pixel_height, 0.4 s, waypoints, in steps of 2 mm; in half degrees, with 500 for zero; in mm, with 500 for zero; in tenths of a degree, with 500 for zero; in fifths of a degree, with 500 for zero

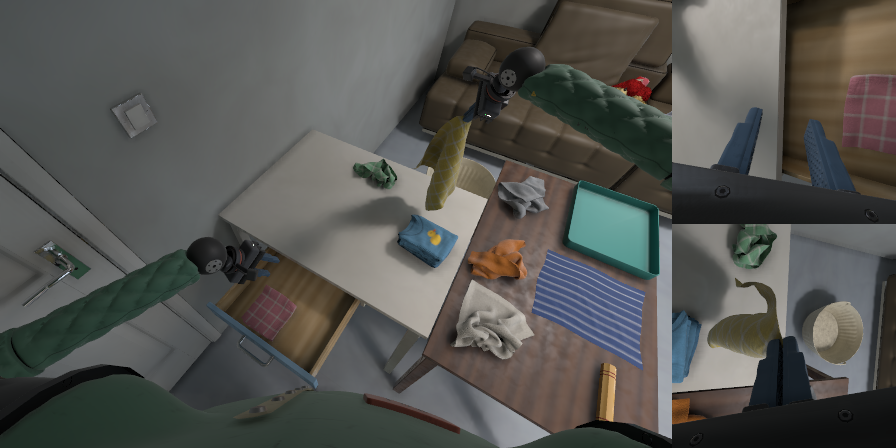R 385 507 762, -13 87 47, 24 -43 87, 2. L -193 767 411, 53 80 29, -58 59 -56, 39. Base. Head 6 53. Camera 1688, 0 81 59, 100 0 0

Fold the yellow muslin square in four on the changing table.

R456105606502501507498 L269253467485483478500 B500500500
